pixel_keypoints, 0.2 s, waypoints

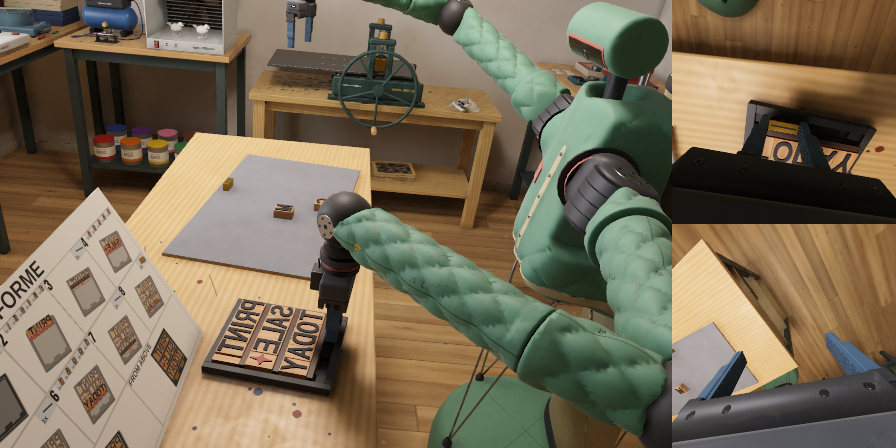R -113 -570 1755, -8 87 48, 39 -42 82, 110. L -4 175 971, -9 87 48, -17 46 -87, 39. Base. Camera 652, 8 -87 -48

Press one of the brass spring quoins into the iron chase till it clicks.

R465164500 L503569505494668510499643499 B500500500
